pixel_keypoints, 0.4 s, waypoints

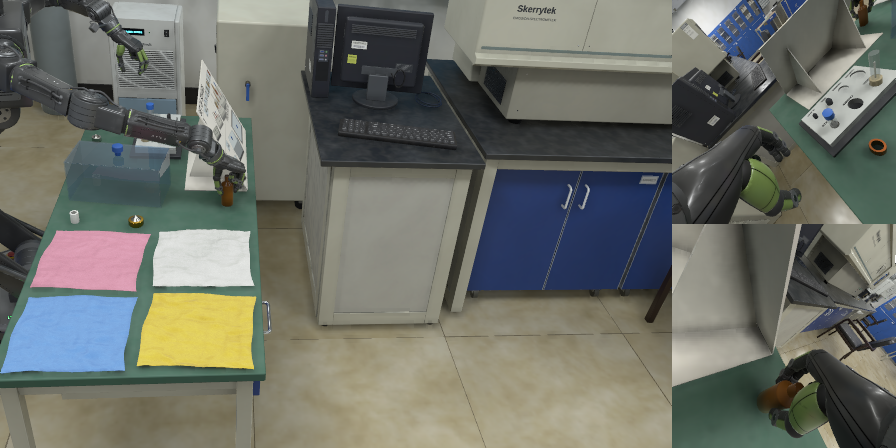R -320 -104 2051, -9 84 53, 74 -30 60, 29, tips 15 22 124, 24 67 125, 6 66 125, -10 42 56, -22 42 51. L -727 -551 2462, -8 83 55, -99 -11 3, 46, tips 15 -16 125, 24 -77 126, 6 -77 125, -10 -40 66, -21 -39 60. Base. Camera 1918, 9 -83 -55

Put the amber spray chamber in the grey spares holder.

R392389497387446500397441495t501512498i499493498m500495498r500499501l500500500 L294220500289267500305270500t500501500i500500500m500499500l500500499 B500500500
